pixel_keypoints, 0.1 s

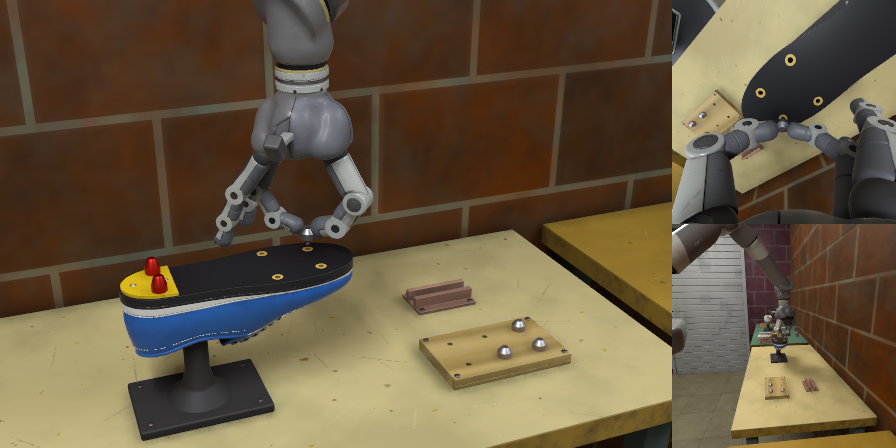R -36 9 1052, 1 91 41, -94 -13 32, 10, tips 0 -19 158, 30 95 176, 0 14 160, -30 95 176. Base. Camera 626, -1 -91 -41

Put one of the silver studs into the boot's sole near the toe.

R467375502477518503462515500t500507496i500500500m500489494r500500500 B500500500
